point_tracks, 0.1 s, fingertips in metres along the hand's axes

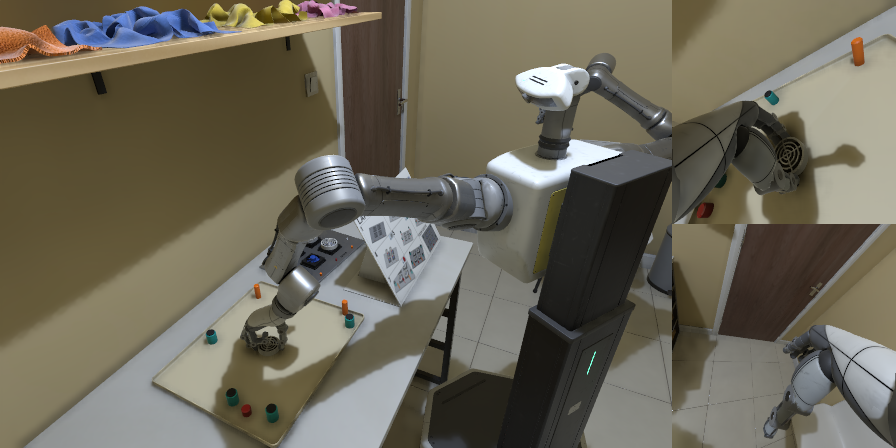R 802 -368 1503, 5 87 49, -46 -42 79, 104, tips 9 -10 133, 25 112 135, 7 113 135, -11 113 131. L -179 316 1080, 5 87 49, 99 2 -13, 52, tips 13 -15 134, 25 -84 135, 7 -83 135, -11 -44 68. Base. Camera 819, -5 -87 -49
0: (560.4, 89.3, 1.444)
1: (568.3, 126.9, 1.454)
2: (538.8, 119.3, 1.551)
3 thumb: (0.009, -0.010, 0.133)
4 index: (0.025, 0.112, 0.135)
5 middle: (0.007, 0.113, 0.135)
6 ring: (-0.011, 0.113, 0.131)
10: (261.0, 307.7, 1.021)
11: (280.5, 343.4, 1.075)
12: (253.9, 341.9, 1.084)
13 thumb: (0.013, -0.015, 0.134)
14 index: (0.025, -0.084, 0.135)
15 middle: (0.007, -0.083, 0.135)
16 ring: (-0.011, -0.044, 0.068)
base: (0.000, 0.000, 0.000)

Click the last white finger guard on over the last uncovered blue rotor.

0: (560.3, 89.3, 1.445)
1: (568.3, 126.9, 1.455)
2: (538.8, 119.3, 1.552)
10: (261.0, 306.1, 1.019)
11: (277.6, 341.7, 1.074)
12: (256.6, 340.5, 1.082)
13 thumb: (0.014, -0.027, 0.133)
14 index: (0.025, -0.078, 0.134)
15 middle: (0.007, -0.077, 0.134)
16 ring: (-0.011, -0.044, 0.066)
